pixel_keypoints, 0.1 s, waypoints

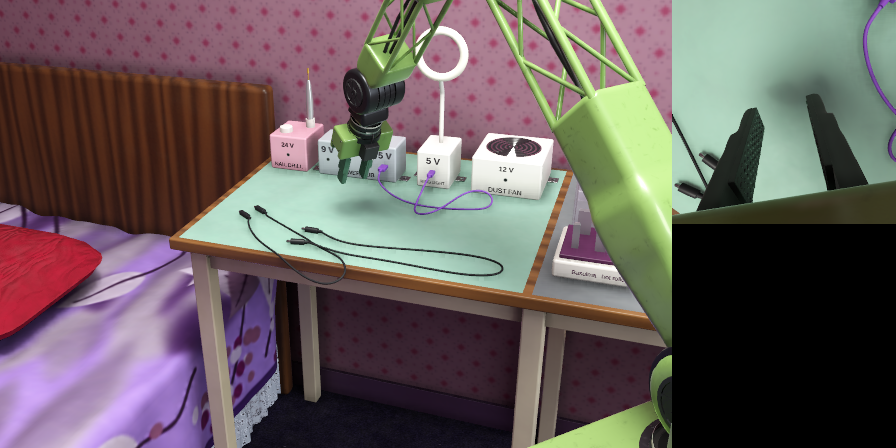R 33 -96 1700, -15 65 74, 90 -23 38, 39. Camera 737, -3 -90 -44

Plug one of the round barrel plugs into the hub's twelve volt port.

R519372486494444481516433487
